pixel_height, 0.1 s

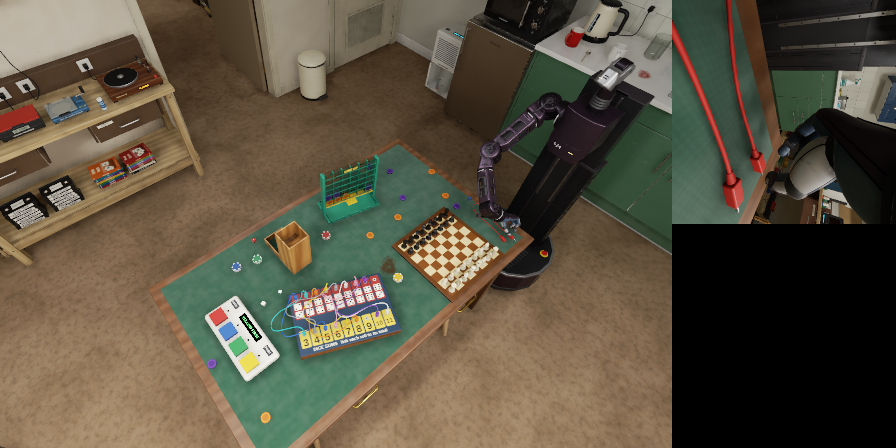R 813 1437 996, 42 72 -56, 80 0 60, 12, tips 12 22 104, 13 57 105, 6 36 62, -8 34 55, -18 32 50. Base. Camera 1472, 0 81 59, 100 0 0

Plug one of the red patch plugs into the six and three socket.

R510233016500500500499t500499500i499500500m500500500r500500500l500500499 B500500500
